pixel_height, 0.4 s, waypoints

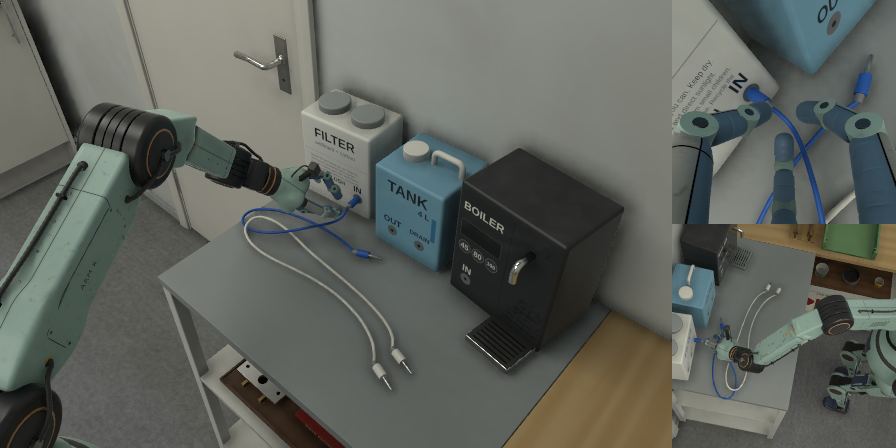R -44 861 982, 76 61 21, -33 65 -69, 25, tips 0 -21 146, 17 10 146, -18 10 147. Camera 943, -3 68 73, 100 4 0

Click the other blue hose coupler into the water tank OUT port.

R338218070526547508501t500500500i500500499m500501500
